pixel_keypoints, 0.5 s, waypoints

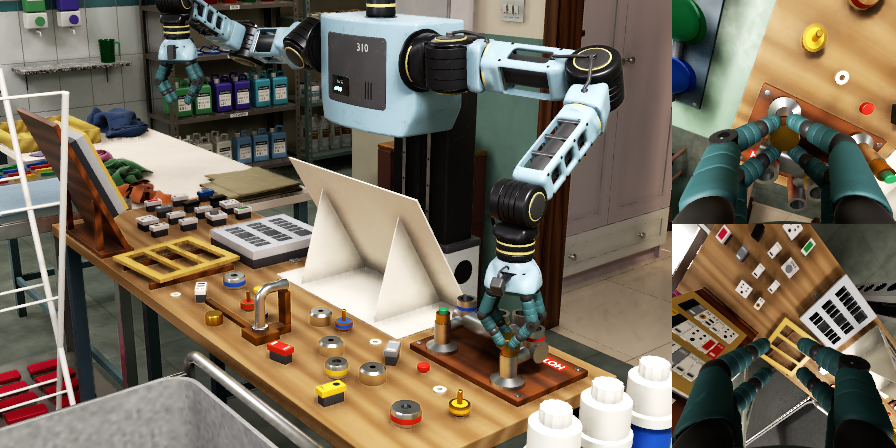R -359 -294 1995, 1 95 31, 99 4 -15, 27, tips 19 -22 131, 19 22 131, -19 22 131, -19 -22 131. L 276 178 1366, 1 95 30, -87 -14 46, 4, tips 20 10 129, 19 -10 129, -19 -10 130, -19 12 130. Base. Camera 684, -1 -95 -31

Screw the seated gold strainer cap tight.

R342231500336309500355310500t500500500i500500500m500500500r500500500 L675560500667662501676668500t499489495i500520490m500520489r500478489 B500500500
